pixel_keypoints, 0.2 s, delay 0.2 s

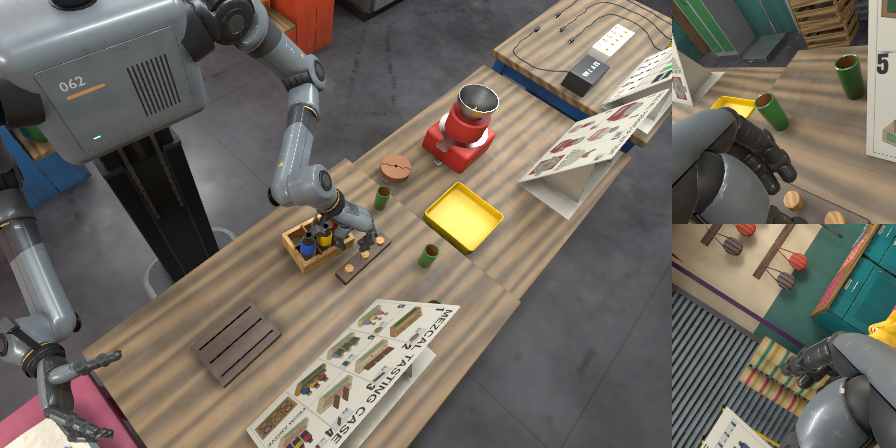R -388 283 684, 100 -5 -3, 3 86 -51, 96, tips 17 -13 122, 29 106 123, 6 107 125, -18 107 121. L 39 51 973, -9 64 77, -98 6 -16, 29, tips 17 -24 123, 26 -70 125, 6 -70 124, -13 -40 66. Camera 979, 8 -51 -86

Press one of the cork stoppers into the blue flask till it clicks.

R201754500278697500260807500t500500500i500500500m500500500r500500500 L520514519502553525524547528t500503500i500499500m500499500r500500501
